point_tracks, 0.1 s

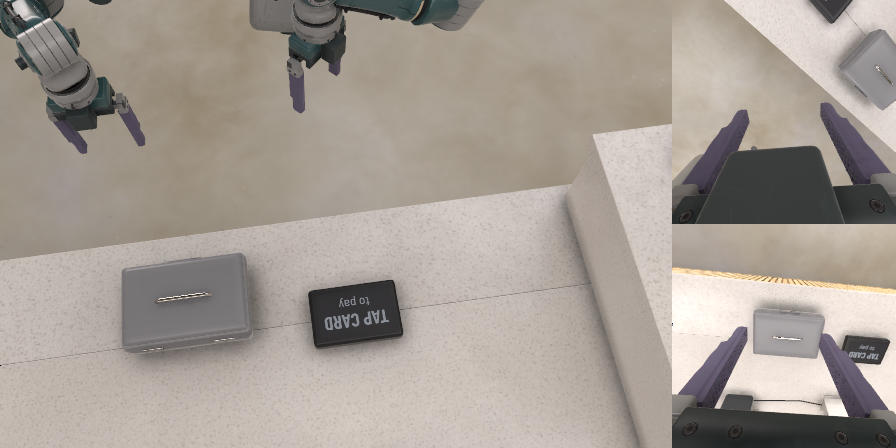R -355 -130 1029, 3 40 92, 99 -13 3, 80. L -30 -218 1029, -2 41 91, -61 72 -34, 80. Camera 1302, -3 -40 -92
0: (80.1, 96.8, 0.919)
1: (77.7, 144.9, 1.027)
2: (141.2, 136.6, 1.030)
10: (315.7, 33.8, 0.920)
11: (296.1, 105.8, 1.013)
12: (335.2, 64.5, 1.046)

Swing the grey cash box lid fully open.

hold
